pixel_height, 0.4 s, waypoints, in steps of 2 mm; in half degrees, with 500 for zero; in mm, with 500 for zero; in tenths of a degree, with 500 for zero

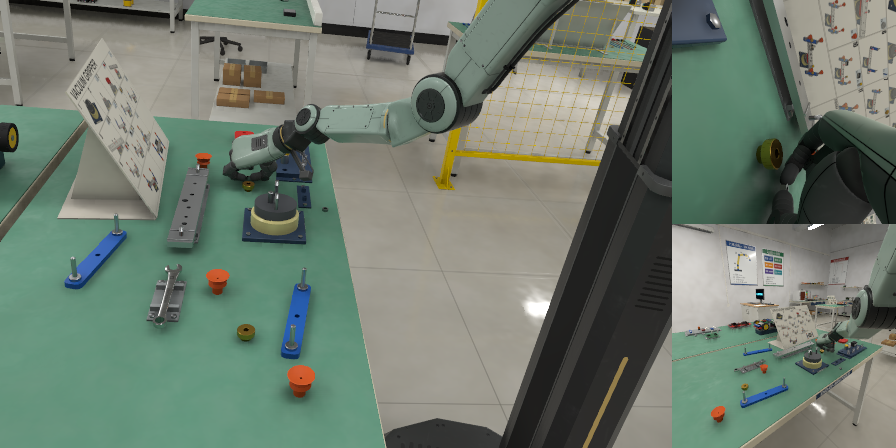R -147 628 1323, -15 80 58, -98 -5 -18, 2, tips 22 41 128, 25 68 130, 8 54 76, -13 52 68. Base. Camera 1432, 6 48 87, 99 -11 0

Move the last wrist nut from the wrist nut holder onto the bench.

R246177402500500500503t500498500i500502500m500500500r500499500
